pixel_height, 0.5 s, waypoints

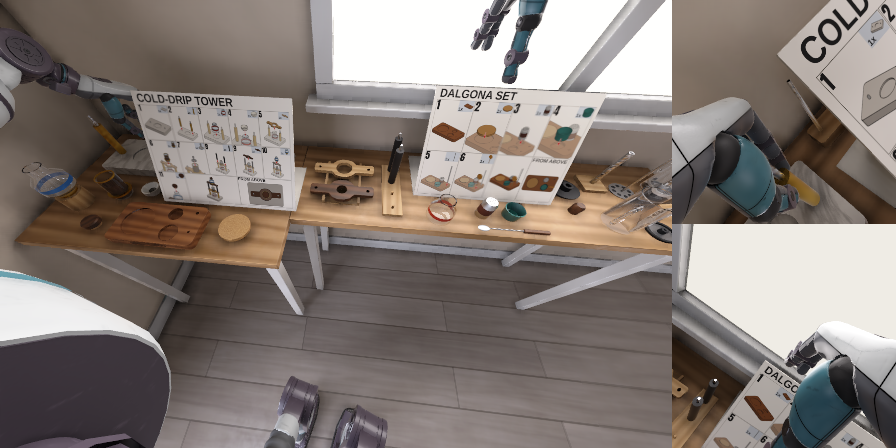R 294 172 489, -1 100 0, 1 0 100, 119, tips 21 -14 152, 30 130 154, 6 130 155. L -594 420 635, -1 100 -1, -48 -1 -88, 6, tips 22 -39 153, 24 -76 155, 9 -54 80. Base. Camera 554, 0 83 55, 100 0 0

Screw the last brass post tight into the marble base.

R494053383t500500500i500500500m500500500 L145128133499582498494t501492498i502512496m500499500 B500500500
